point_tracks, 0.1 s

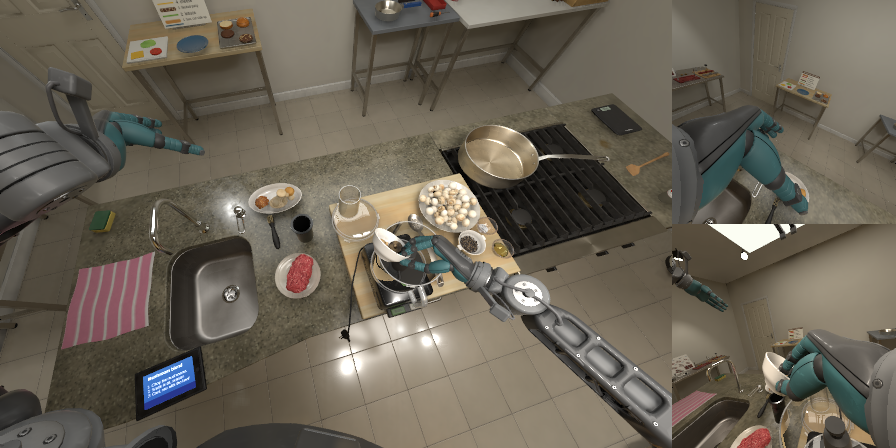R 160 81 526, -82 22 52, -24 -97 3, 0, tips 15 40 123, 21 54 126, 3 52 125, -12 58 121. L -287 -153 398, 41 -21 89, 84 47 -27, 96, tips 15 12 123, 21 -106 124, 4 -106 125, -13 -107 122. Base. Camera 1850, 0 -42 -91
0: (460.3, 249.5, 0.463)
1: (404.4, 261.8, 0.526)
2: (402.2, 253.5, 0.526)
3: (0.015, 0.040, 0.123)
4: (0.021, 0.054, 0.126)
5: (0.003, 0.052, 0.125)
6: (-0.012, 0.058, 0.121)
10: (76.5, 124.9, 0.291)
11: (195.1, 149.2, 0.382)
12: (153.1, 125.4, 0.414)
13: (0.015, 0.012, 0.123)
14: (0.021, -0.106, 0.124)
15: (0.004, -0.106, 0.125)
16: (-0.013, -0.107, 0.122)
base: (0.000, 0.000, 0.000)

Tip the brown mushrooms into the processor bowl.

0: (461.5, 247.0, 0.480)
1: (405.8, 260.6, 0.526)
2: (403.8, 252.2, 0.529)
3: (0.015, 0.067, 0.111)
4: (0.019, 0.032, 0.116)
5: (0.004, 0.045, 0.122)
6: (-0.012, 0.054, 0.120)
10: (76.6, 125.2, 0.292)
11: (195.1, 149.4, 0.382)
12: (153.2, 125.6, 0.414)
